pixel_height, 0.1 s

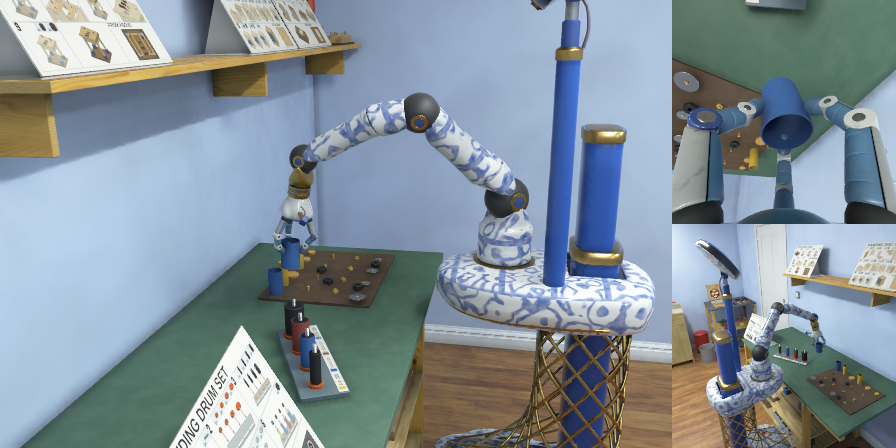R -138 563 1725, -18 98 11, -95 -20 23, 48, tips 0 -32 146, 28 16 145, -27 16 146. Base. Camera 772, -1 28 96, 100 3 0

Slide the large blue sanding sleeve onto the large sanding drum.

R290250211500500499485t500512497i486492495m515491495
